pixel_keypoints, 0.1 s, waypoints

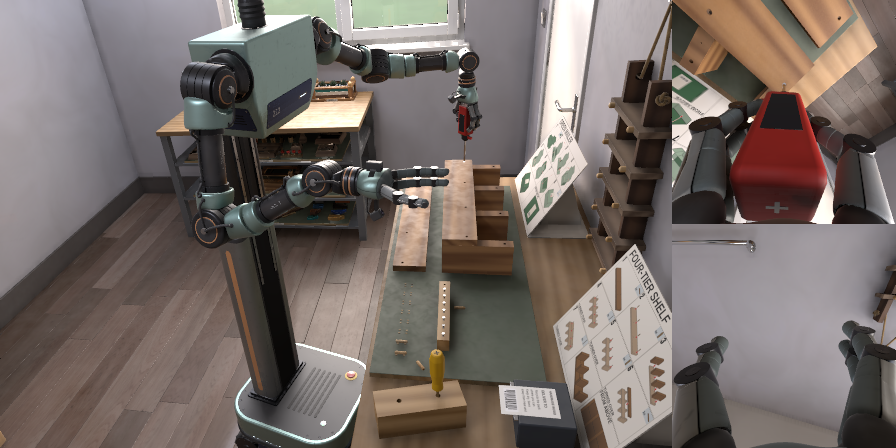R 184 -67 1013, 90 13 -41, 42 -40 81, 126, tips 0 -73 145, 12 71 147, -12 71 147. L 470 -356 1902, 10 85 52, -50 -40 77, 35, tips 0 25 144, 12 -28 146, -12 -28 146. Base. Camera 1784, -10 -86 -51

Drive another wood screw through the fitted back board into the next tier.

R535438500582468500603428500i500500500m500500500 L629298498624345495632349501t500467484i500529490m500529490 B500500500
